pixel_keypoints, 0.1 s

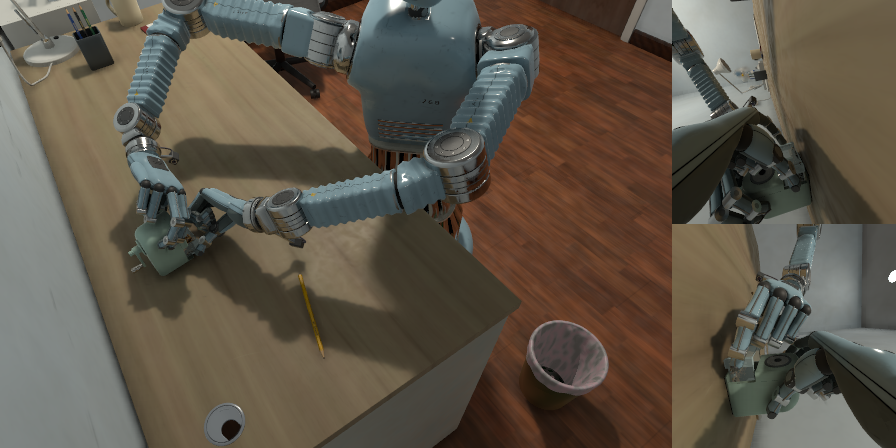R -333 20 869, -31 95 8, 73 29 -62, 64, tips 16 44 128, 25 124 128, 6 124 128, -10 64 57, -22 62 51. L -285 21 928, -69 72 11, 55 61 -57, 35, tips 16 -47 129, 16 -129 128, 7 -69 67, -9 -64 58, -21 -63 51. Camera 1487, -6 -64 -77

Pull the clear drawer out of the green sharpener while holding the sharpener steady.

R341424500315507495332523506t501518500i499483498m500484497r500500500l501500500 L397450500364530496352499504t500511498i501489499m500501506r500504505l501502507
